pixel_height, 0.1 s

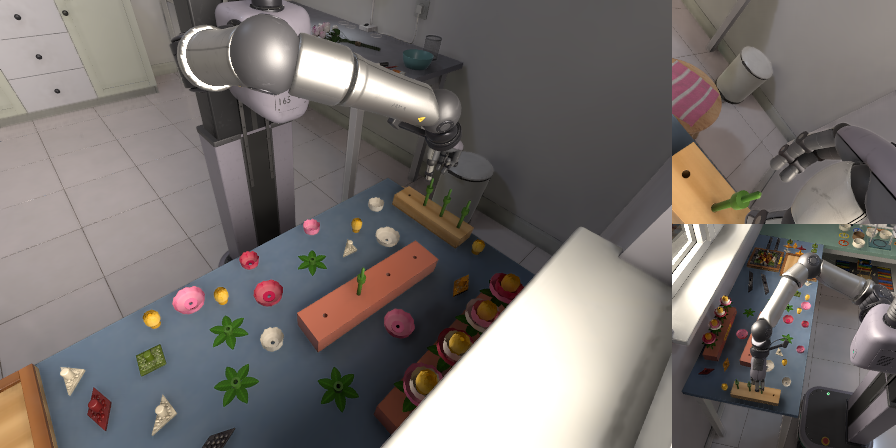R 247 419 605, 0 100 0, 71 0 71, 36, tips 13 15 105, 20 64 105, 5 64 106, -8 34 56. Base. Camera 549, 4 70 71, 100 -6 0

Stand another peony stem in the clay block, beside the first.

R431180106500500500488t500507500i500495500m500494500r500500499
